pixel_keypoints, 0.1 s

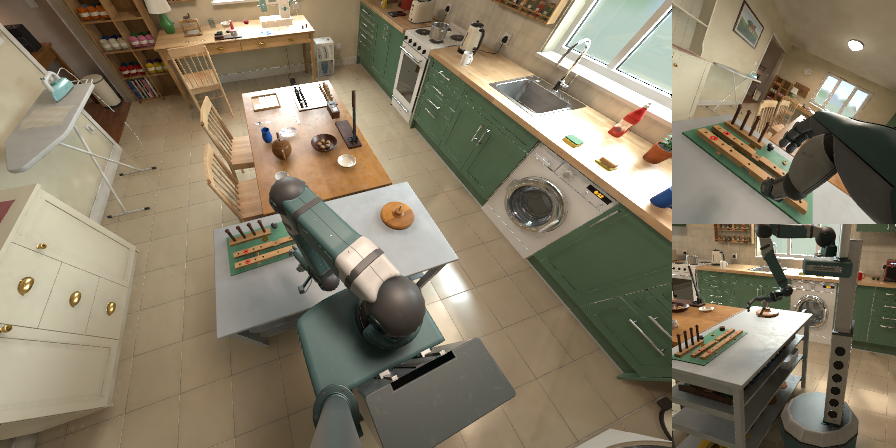R -174 159 958, -44 30 85, -41 -90 11, 54, tips 15 13 124, 21 81 125, 4 82 125. Base. Head -22 57. Camera 1115, 0 -54 -84

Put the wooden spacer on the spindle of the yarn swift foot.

R467527525459547518455526522t500503500i500498500m500498500 B500500500 E501500
